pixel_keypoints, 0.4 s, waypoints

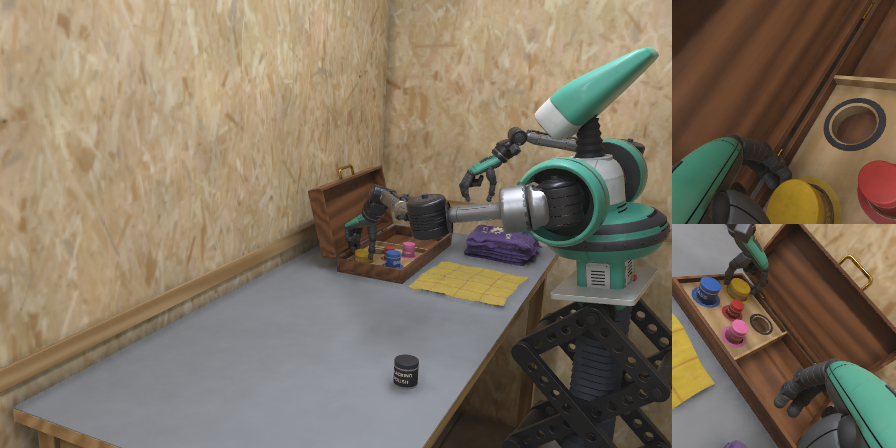R 449 -85 2197, -3 96 27, -100 -5 8, 50, tips 15 14 125, 24 79 126, 6 79 125, -10 40 66, -22 39 59. L 81 83 2095, -2 96 26, 55 23 -80, 60, tips 15 -9 125, 23 -84 125, 6 -84 125, -10 -41 66, -21 -39 59. Base. Camera 690, 2 -96 -26

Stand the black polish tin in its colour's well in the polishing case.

R643403500653459500628458500t500499500i500500500m500500500r500500500l501500500 L531459474539524472520512476t500504500i500494500m500494500r500500500l500500500 B500500500
